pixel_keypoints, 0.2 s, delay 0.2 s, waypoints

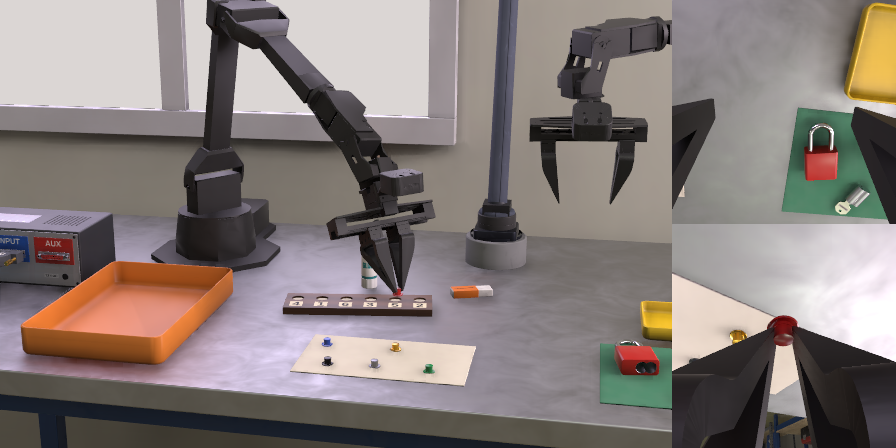R 84 81 1475, 24 96 -15, 90 -16 40, 8. L 335 -39 1447, 3 95 30, 99 2 -17, 66. Camera 537, -1 -96 -26

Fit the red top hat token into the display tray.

R489452536512571539524565541 L748325500778456500713455500
